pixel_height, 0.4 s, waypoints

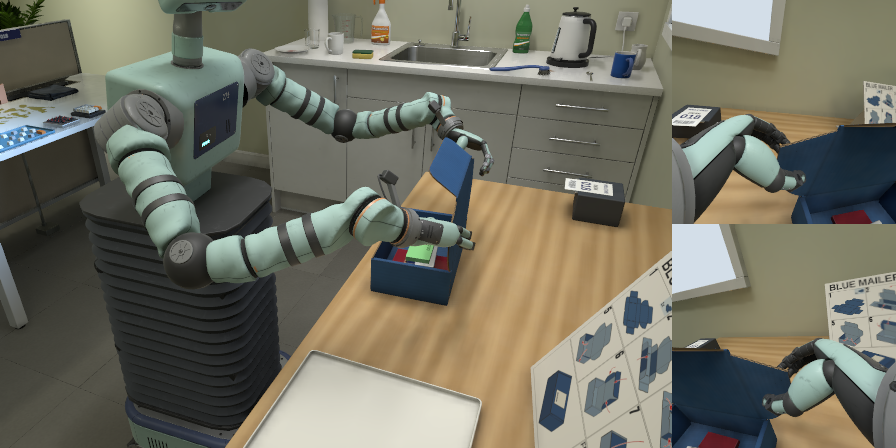R 201 475 825, 37 57 73, 89 0 -45, 34, tips 13 16 104, 18 63 105, 3 62 105. L 310 475 1140, -15 57 -81, -98 1 19, 34, tips 13 -16 104, 18 -63 105, 3 -63 105. Base. Camera 658, 0 48 88, 100 1 0

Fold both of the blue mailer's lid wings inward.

R449236183500500500488t500505500i500492500m500492500 L471168183500500501487t500494500i500508500m500508500 B500500500
